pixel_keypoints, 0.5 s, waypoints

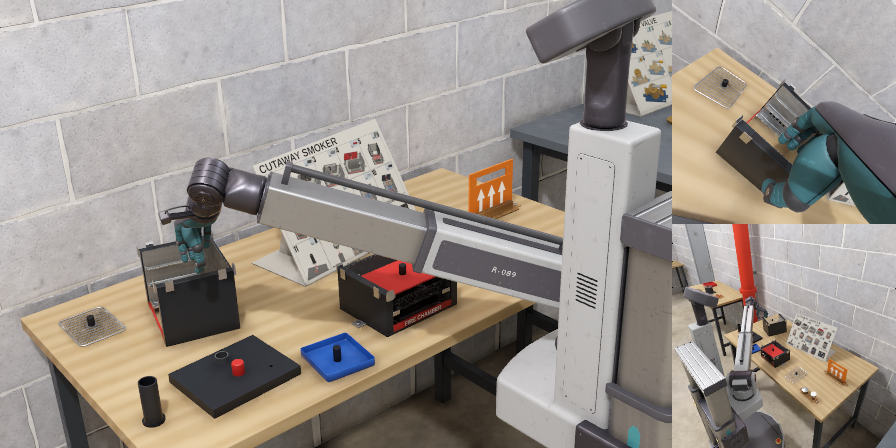R -283 74 1726, 5 91 41, -48 -33 81, 50, tips 15 15 122, 21 80 123, 4 80 123, -13 81 120, -28 82 106. Base. Camera 959, -6 -91 -41

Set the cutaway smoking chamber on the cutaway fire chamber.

R350467518361560516353538520t500500500i500500500m500500500r500500500l500500500 B500500500
